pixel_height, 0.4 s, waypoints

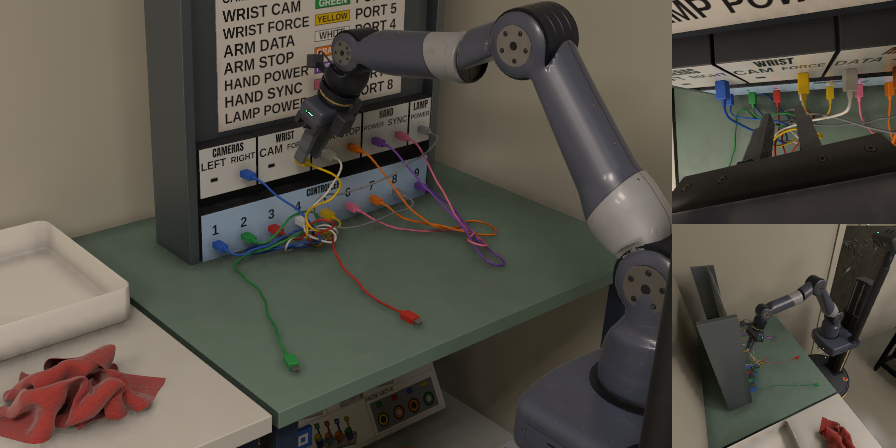R -34 610 1681, -36 89 28, 63 1 78, 28. Base. Camera 795, 1 40 91, 100 -2 0

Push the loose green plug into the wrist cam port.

R300180165500439500500 B500500500
